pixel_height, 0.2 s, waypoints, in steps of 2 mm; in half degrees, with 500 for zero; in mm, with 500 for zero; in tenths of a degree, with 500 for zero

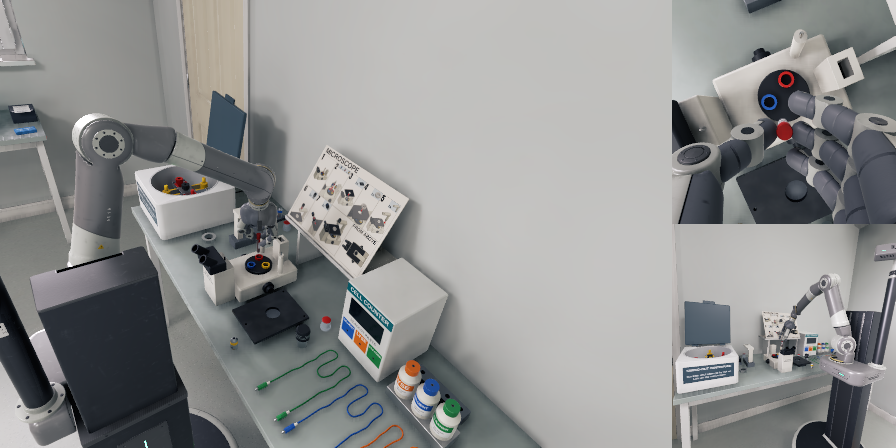R -165 817 1102, -5 93 36, 98 -2 20, 11, tips 0 -18 176, 30 12 178, 0 17 179, -30 14 178. Base. Camera 1844, 7 56 83, 99 -12 0

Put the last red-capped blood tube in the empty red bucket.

R257234513500500500489t500502500i500500500m500495498r500500500 B562500501
